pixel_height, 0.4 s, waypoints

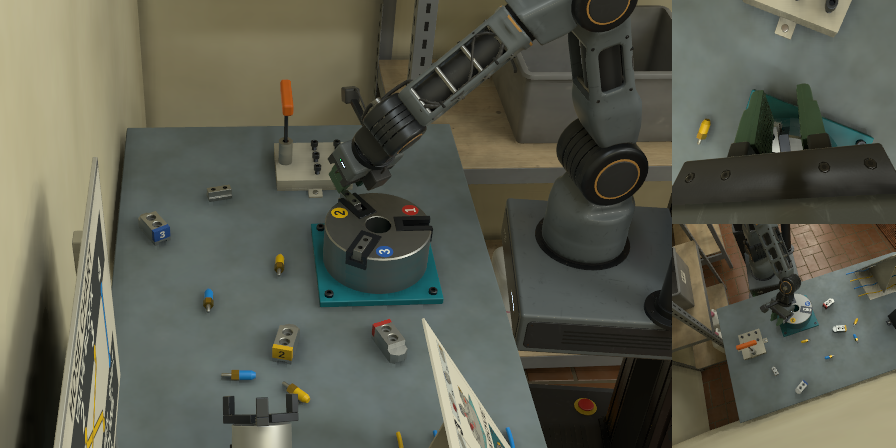R 68 1062 1443, -32 84 44, 82 0 58, 26. Base. Camera 1162, 3 63 78, 100 -5 0

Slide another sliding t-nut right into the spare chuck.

R352180100500500500500 B500500500
